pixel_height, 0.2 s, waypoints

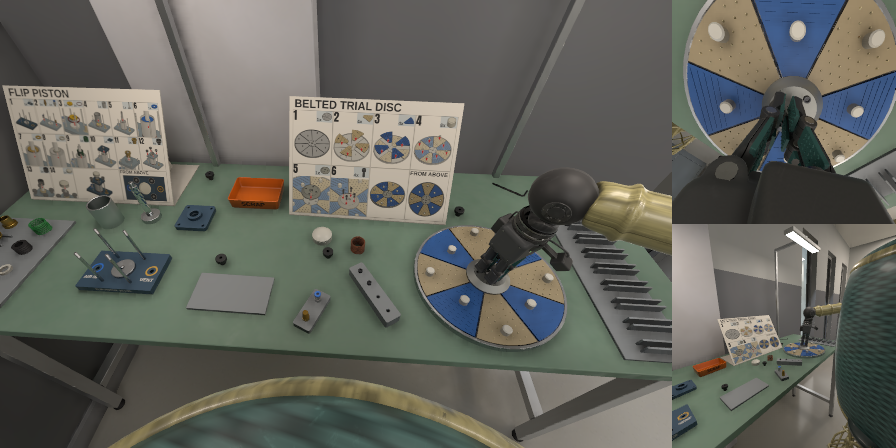R 328 541 378, -7 99 11, 90 1 45, 8. Base. Head 17 47. Camera 600, 0 73 69, 100 0 0

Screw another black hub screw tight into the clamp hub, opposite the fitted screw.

R493268059500549499492 B500500500 E500500
